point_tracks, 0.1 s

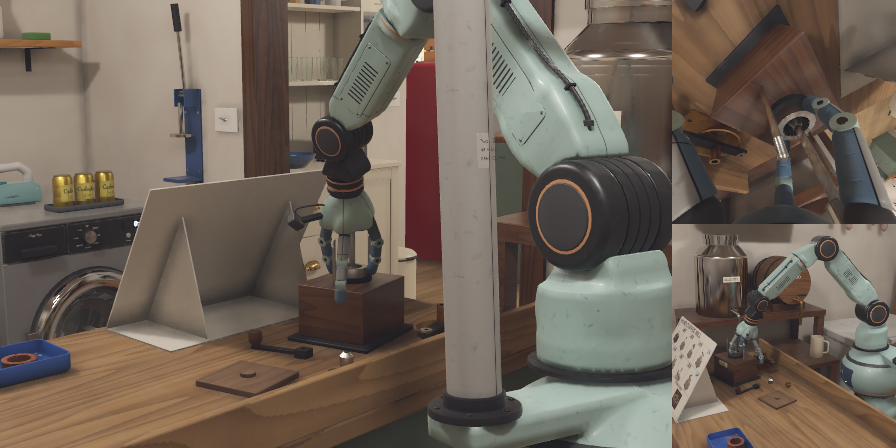R 24 76 1566, 6 87 50, 14 -50 86, 106, tips 0 -112 126, 31 16 153, -33 18 154. Base. Camera 457, -1 -99 -17
0: (345.6, 205.5, 1.507)
1: (344.2, 288.5, 1.512)
2: (353.7, 248.1, 1.620)
3: (0.000, -0.112, 0.126)
4: (0.031, 0.016, 0.153)
5: (-0.033, 0.018, 0.154)
base: (0.000, 0.000, 0.000)

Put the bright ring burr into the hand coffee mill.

0: (345.6, 205.3, 1.507)
1: (344.8, 285.7, 1.519)
2: (353.2, 250.1, 1.614)
4: (0.030, 0.017, 0.152)
5: (-0.031, 0.018, 0.153)
